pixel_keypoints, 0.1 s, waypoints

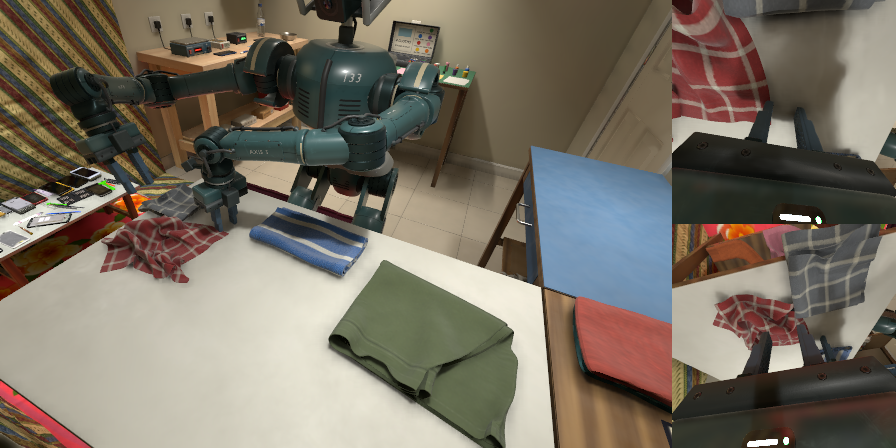R -443 -90 712, 28 83 48, 39 -55 73, 36. L -270 -4 779, -11 75 65, 63 -46 63, 31. Base. Camera 1275, 7 -78 -62

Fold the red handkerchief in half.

R270361499293447500314430500 L384432494397487492383499498 B500500500
